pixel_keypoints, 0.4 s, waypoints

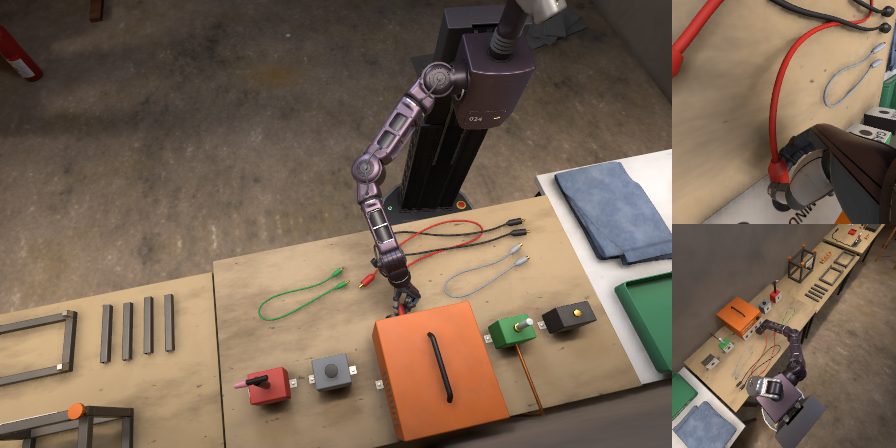R 196 261 1224, -20 94 29, 84 2 54, 17, tips 12 25 104, 20 54 105, 6 54 106, -9 36 47, -18 35 42. Base. Camera 2123, -3 -44 -90

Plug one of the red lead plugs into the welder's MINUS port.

R574576498560629501566628494t500520493i498490497m499488495r500500500l500500500 B500500500
